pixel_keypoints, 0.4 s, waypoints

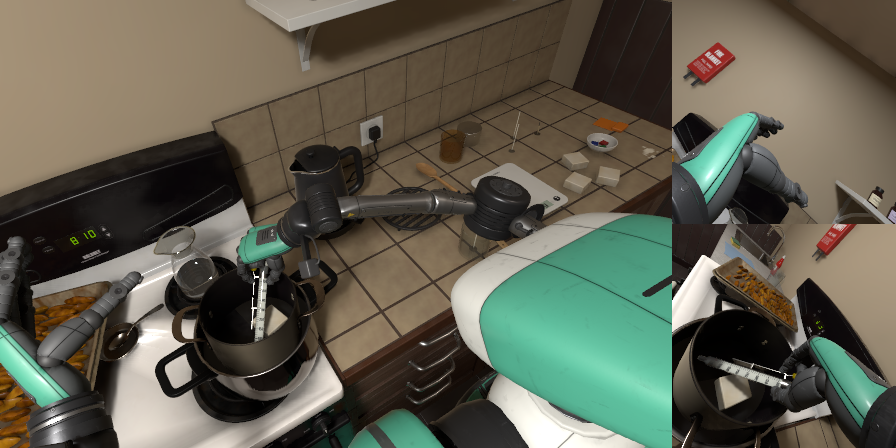R -148 106 749, -12 65 75, -99 -6 -11, 11, tips 16 28 125, 16 62 125, 6 45 62, -10 44 56, -22 42 51. L -279 45 414, 17 -82 54, 93 31 17, 96, tips 15 12 123, 21 -106 124, 4 -106 125, -13 -107 122, -28 -104 102. Camera 794, -10 -70 -71

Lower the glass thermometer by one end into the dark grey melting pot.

R422526504428583502418582504t502519495i503482494m500500501r500500500l500500500 L169736501
